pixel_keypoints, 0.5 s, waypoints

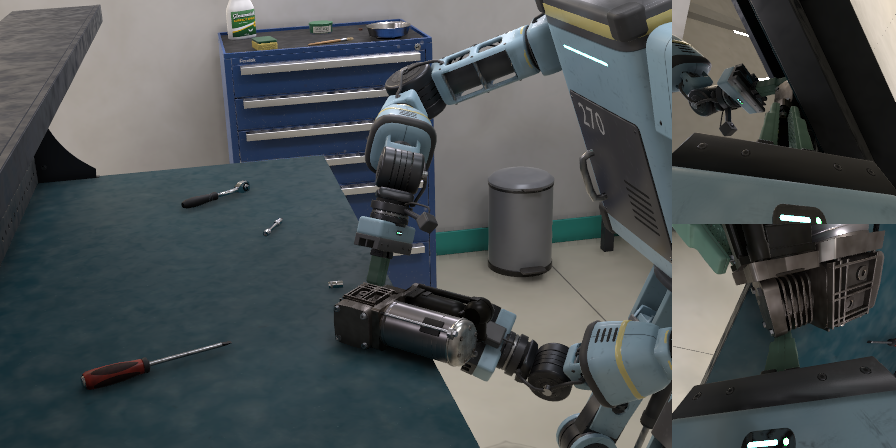R 62 115 1600, -21 98 0, -54 -11 -83, 0. L 159 152 1575, -90 -41 15, -43 79 -45, 14. Base. Camera 697, -5 -94 -34

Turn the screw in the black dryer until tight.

R551496500 L665683500594645503599628498 B500500500
